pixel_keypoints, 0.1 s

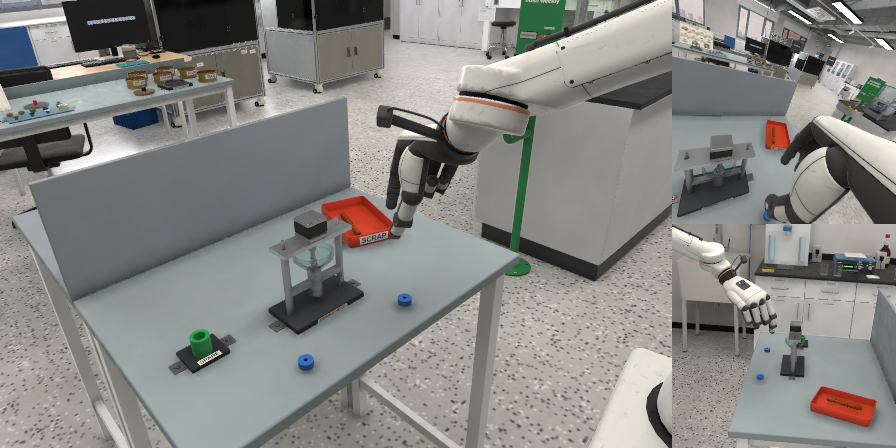R 97 -20 832, -24 79 56, 0 -58 81, 36, tips 21 25 177, 22 103 178, 9 62 106, -14 57 94, -30 55 85. Base. Camera 574, -5 -88 -47

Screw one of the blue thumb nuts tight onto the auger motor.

R588399519573507517563484506t500509498i500488498m500500498r500501497l500501498 B500500500
